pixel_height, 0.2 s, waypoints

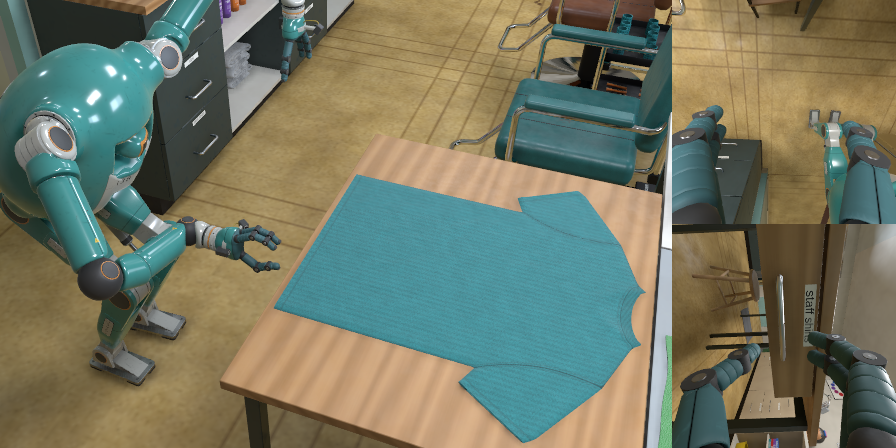R -144 1190 1311, 93 -1 -37, 0 -100 1, 52, tips 0 -35 145, 12 34 146, -12 34 146. L -109 982 1875, 0 100 0, -36 0 -93, 126, tips 0 75 145, 12 -74 147, -12 -74 147. Base. Camera 1211, 0 64 77, 100 -1 0

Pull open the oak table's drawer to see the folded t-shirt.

R275254021500500500499t500500500i500500500m500500500 L294063229 B500500500
